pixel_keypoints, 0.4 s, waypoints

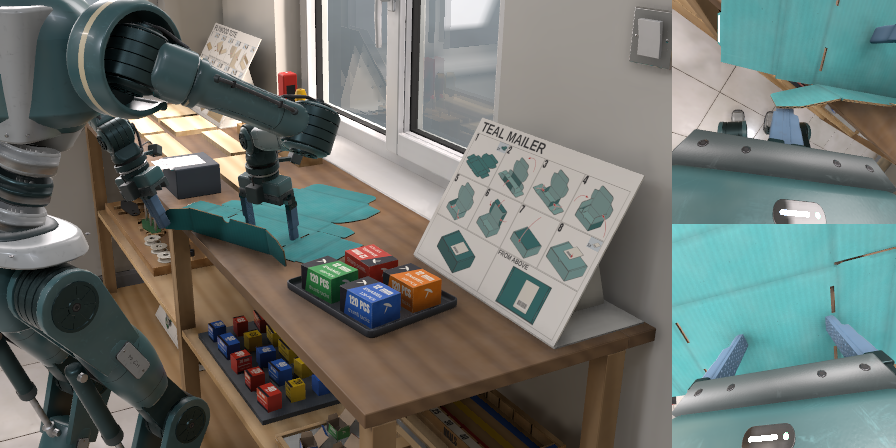R -136 8 1802, 10 88 46, 80 21 -56, 110. L -370 -5 1815, 39 85 35, 73 -5 -68, 0. Base. Camera 669, -1 -93 -36

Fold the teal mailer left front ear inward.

R427442502411509502460528500 L321413528349485524341486526 B500500500
